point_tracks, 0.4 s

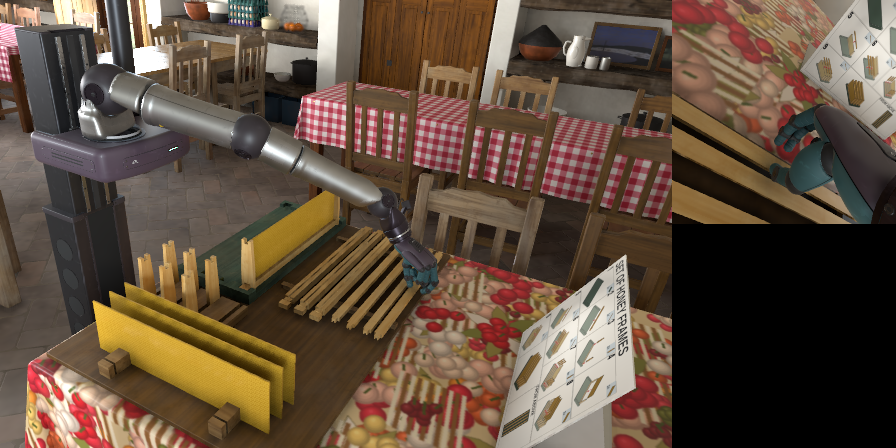R 208 156 1317, -5 89 45, 88 26 -41, 23, tips 15 28 124, 24 66 125, 6 66 125, -10 40 66, -22 39 59. Base. Camera 1526, 5 -89 -45
0: (422.7, 243.0, 1.263)
1: (408.7, 281.7, 1.326)
2: (424.6, 286.8, 1.308)
3: (0.015, 0.028, 0.124)
4: (0.024, 0.066, 0.125)
5: (0.006, 0.066, 0.125)
6: (-0.010, 0.040, 0.066)
7: (-0.022, 0.039, 0.059)
base: (0.000, 0.000, 0.000)

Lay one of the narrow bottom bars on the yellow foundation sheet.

0: (426.4, 244.4, 1.260)
1: (412.3, 283.1, 1.322)
2: (428.3, 288.3, 1.305)
3: (0.015, 0.027, 0.125)
7: (-0.021, 0.039, 0.059)
